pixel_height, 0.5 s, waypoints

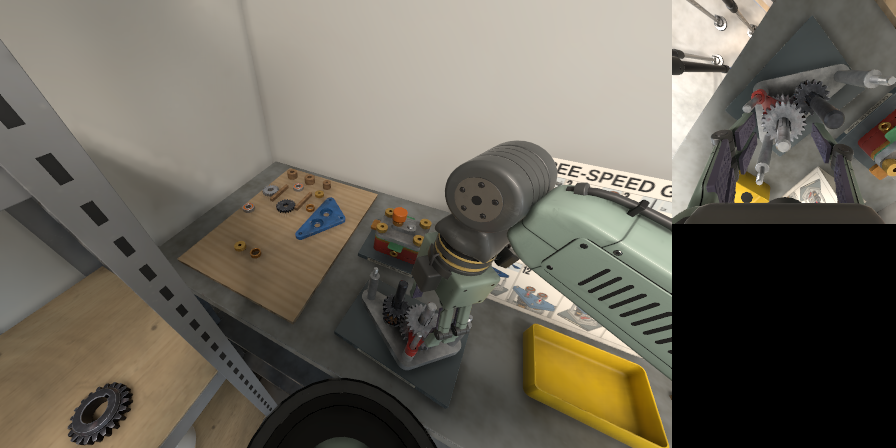R 149 380 191, 0 100 0, -21 0 98, 68. Base. Head 3 44. Camera 492, 0 69 72, 100 0 0

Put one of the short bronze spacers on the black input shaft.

R411262208499512500468 B500500500
